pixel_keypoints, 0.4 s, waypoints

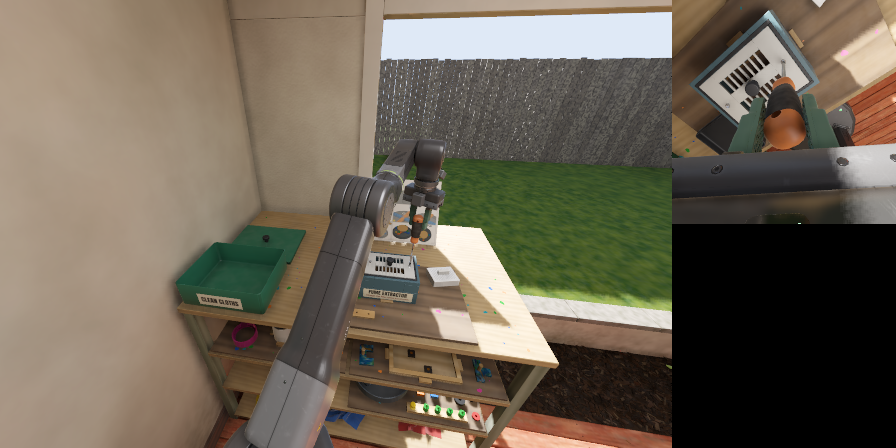R 265 -3 836, 0 86 50, 74 34 -58, 33. Camera 1577, 0 -86 -52

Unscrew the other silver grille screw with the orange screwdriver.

R585447503573499480585496526
